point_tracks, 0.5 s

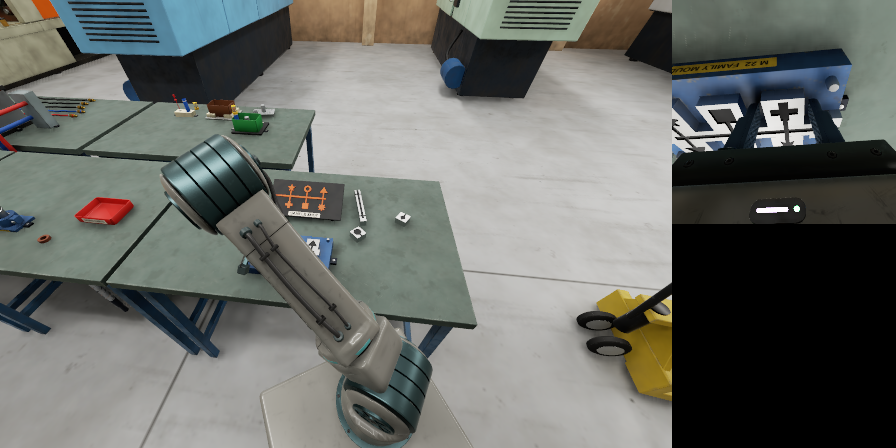R -225 107 848, 4 43 90, -99 -8 9, 54. Base. Camera 735, 0 -70 -72
0: (255.7, 242.0, 0.740)
1: (278.1, 256.2, 0.845)
2: (256.6, 254.1, 0.851)
base: (0.000, 0.000, 0.000)

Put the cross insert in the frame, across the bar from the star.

0: (256.0, 221.8, 0.698)
1: (282.4, 241.7, 0.798)
2: (253.0, 239.0, 0.807)
